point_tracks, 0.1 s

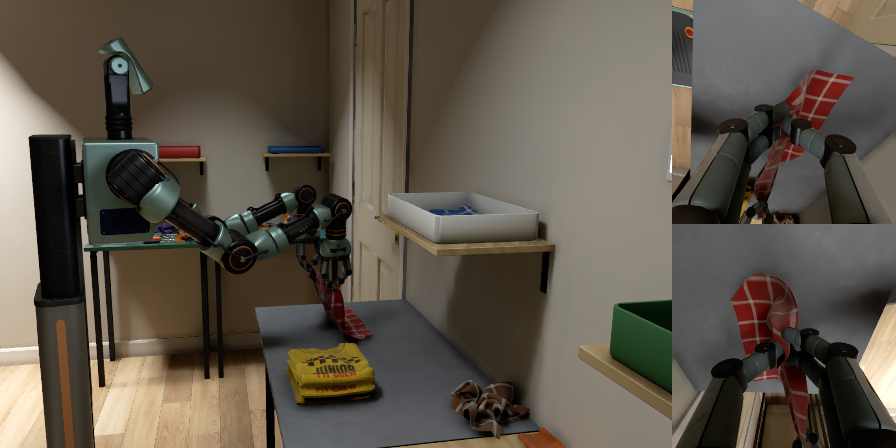R -1 177 1742, -1 95 30, -97 7 -24, 0, tips 0 -5 146, 12 6 146, -12 4 147. L -83 139 1939, 9 99 9, 86 -12 50, 0, tips 0 3 144, 12 -2 148, -12 -1 147. Base. Camera 1413, 1 -98 -18
0: (334.7, 244.9, 1.706)
1: (337.8, 283.2, 1.744)
2: (331.2, 283.9, 1.739)
3: (0.000, -0.005, 0.146)
4: (0.012, 0.006, 0.146)
5: (-0.012, 0.004, 0.147)
10: (306.2, 229.3, 1.928)
11: (312.3, 265.3, 1.944)
12: (306.9, 266.3, 1.934)
13: (0.000, 0.003, 0.144)
14: (0.012, -0.002, 0.148)
15: (-0.012, -0.001, 0.147)
base: (0.000, 0.000, 0.000)

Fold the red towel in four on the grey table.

0: (334.9, 245.0, 1.706)
1: (338.0, 283.4, 1.744)
2: (331.4, 284.0, 1.739)
3: (0.000, 0.020, 0.130)
4: (0.012, -0.011, 0.137)
5: (-0.012, -0.018, 0.136)
10: (306.6, 229.2, 1.929)
11: (312.6, 265.2, 1.945)
12: (307.3, 266.2, 1.935)
13: (0.000, -0.019, 0.130)
14: (0.012, 0.019, 0.135)
15: (-0.012, 0.019, 0.135)
